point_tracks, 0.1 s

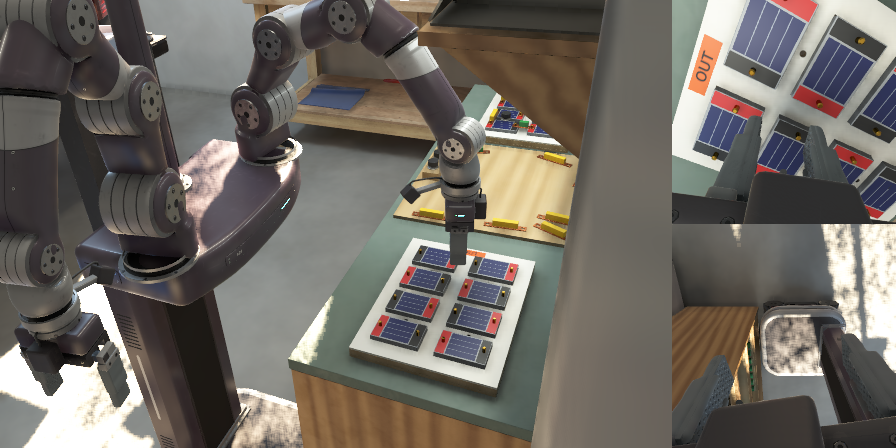R -338 222 835, 8 82 56, -97 -7 24, 94. L 225 49 1140, 8 84 54, -14 55 -82, 38. Base. Camera 782, -7 -83 -56
0: (55.5, 321.9, 0.768)
1: (122.2, 392.9, 0.822)
2: (48.5, 381.4, 0.849)
10: (458.7, 193.6, 1.075)
11: (457.1, 259.0, 1.117)
12: (456.5, 240.7, 1.164)
base: (0.000, 0.000, 0.000)

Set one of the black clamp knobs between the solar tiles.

0: (55.5, 321.5, 0.768)
1: (122.2, 392.7, 0.822)
2: (48.5, 381.1, 0.849)
10: (455.8, 174.1, 1.129)
11: (456.1, 236.8, 1.171)
12: (451.6, 220.0, 1.219)
